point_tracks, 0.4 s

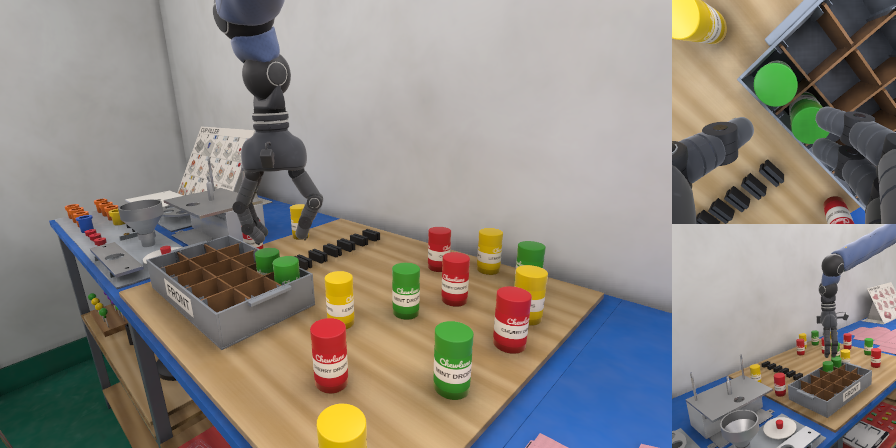R -101 9 736, 4 95 32, -100 2 6, 53, tips 0 -39 177, 15 37 178, -15 38 178. Base. Camera 388, -5 -95 -32
0: (273.7, 162.5, 0.697)
1: (299.7, 227.7, 0.734)
2: (259.8, 228.6, 0.738)
3: (0.000, -0.039, 0.177)
4: (0.015, 0.037, 0.178)
5: (-0.015, 0.038, 0.178)
base: (0.000, 0.000, 0.000)

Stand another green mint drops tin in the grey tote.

0: (329.2, 164.4, 0.664)
1: (353.6, 232.7, 0.699)
2: (311.3, 233.6, 0.704)
4: (0.015, 0.038, 0.178)
base: (0.000, 0.000, 0.001)
